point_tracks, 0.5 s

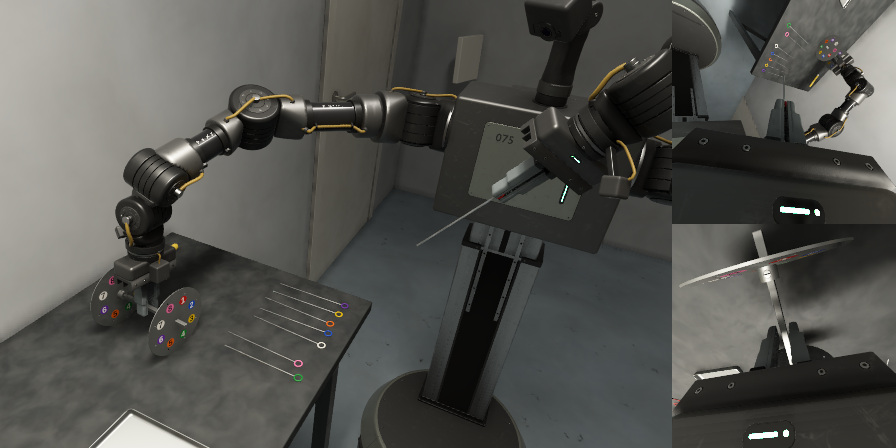R -376 164 952, -14 90 42, 45 -32 83, 16. L 236 -47 672, -58 47 67, -80 -50 -34, 3. Camera 1576, 9 -86 -50
0: (144.9, 252.9, 0.902)
1: (139.5, 309.4, 0.937)
2: (153.6, 301.0, 0.967)
10: (581.7, 139.7, 0.592)
11: (497.5, 185.4, 0.668)
12: (508.4, 193.9, 0.676)

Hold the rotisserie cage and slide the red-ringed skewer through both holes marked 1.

0: (145.6, 242.2, 0.888)
1: (143.4, 298.1, 0.931)
2: (151.4, 293.5, 0.947)
10: (581.6, 139.9, 0.592)
11: (498.0, 186.0, 0.669)
12: (507.7, 193.6, 0.676)
